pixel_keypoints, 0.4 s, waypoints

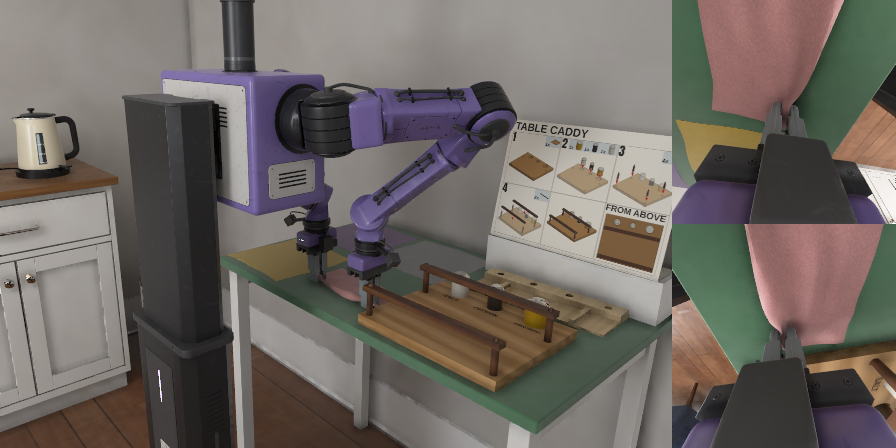R 77 177 1312, 2 95 31, 75 -22 63, 10. L -46 130 1461, 2 95 32, -75 22 -63, 12. Base. Camera 567, 1 -96 -29

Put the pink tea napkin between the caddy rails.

R535541504531616506538612502 L482508504479576505487573502 B500500500
